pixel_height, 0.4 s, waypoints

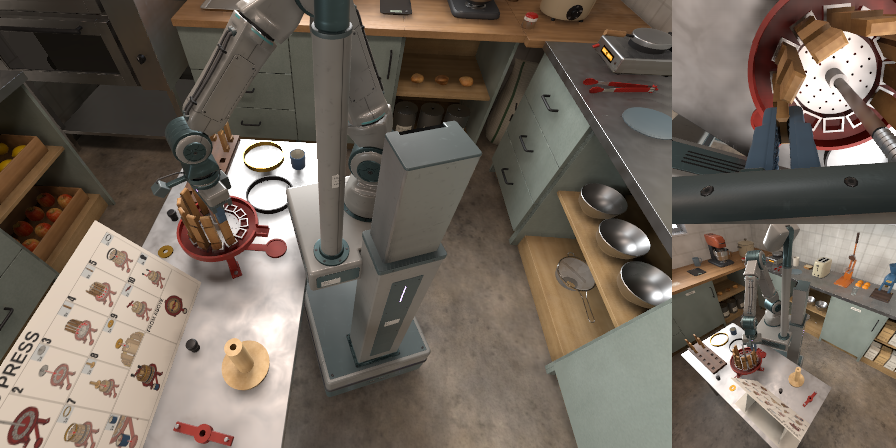R -273 636 508, 0 100 0, -65 0 76, 8. Base. Camera 840, 1 80 61, 100 -1 0

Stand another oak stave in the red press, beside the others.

R219215201500500500520 B500500500
